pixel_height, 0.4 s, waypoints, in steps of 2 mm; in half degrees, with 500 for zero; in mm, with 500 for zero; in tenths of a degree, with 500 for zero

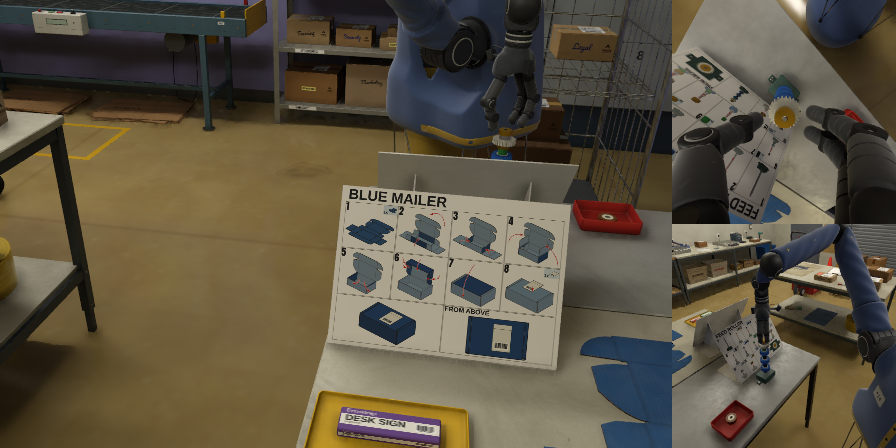R 422 489 1488, 0 100 1, 86 0 51, 55, tips 0 -39 177, 15 38 178, -15 39 178. Base. Camera 1529, 1 47 88, 100 -2 0

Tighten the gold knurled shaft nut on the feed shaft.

R507089551500501500515t500492500i500508500m500507500 B500500500
